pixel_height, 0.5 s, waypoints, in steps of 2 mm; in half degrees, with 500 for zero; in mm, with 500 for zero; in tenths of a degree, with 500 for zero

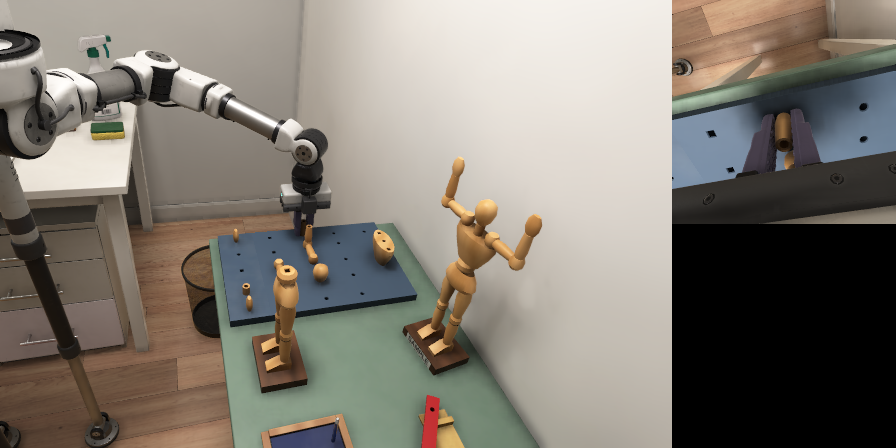R -7 664 888, 0 100 0, 96 0 29, 16. Base. Camera 1457, 7 58 81, 99 -11 0

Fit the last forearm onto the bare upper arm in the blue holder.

R302213425500500500485
